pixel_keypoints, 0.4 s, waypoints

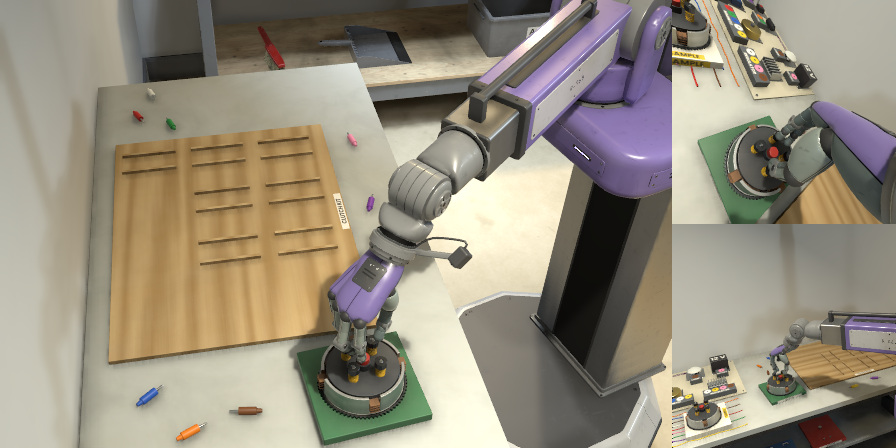R 44 165 1136, 1 73 68, -70 49 -52, 29, tips 16 25 122, 24 69 123, 6 69 123, -9 32 78, -18 32 70. Base. Camera 1847, 0 -74 -67

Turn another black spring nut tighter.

R525594493520665495527703489t500500500i500500500m500500500r500499499l500500500 B500500500
